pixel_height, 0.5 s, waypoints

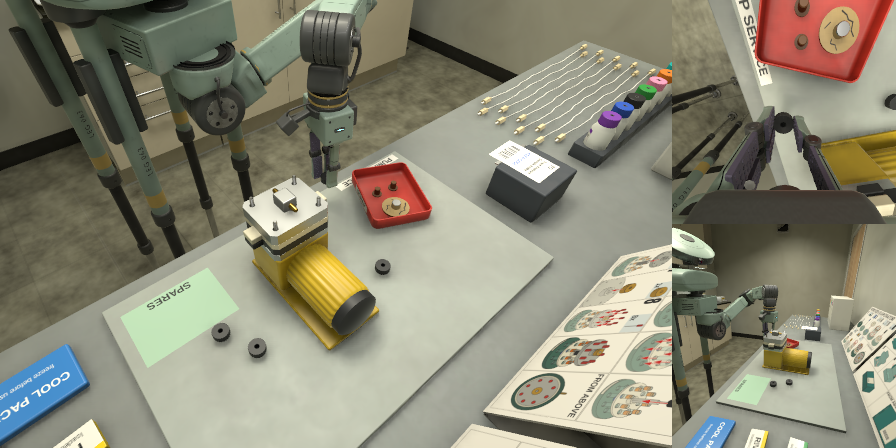R -6 485 572, 0 100 0, 45 0 -89, 23. Base. Camera 574, 1 74 67, 100 -2 0

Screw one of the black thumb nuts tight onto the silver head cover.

R310138205500429500492 B500500500
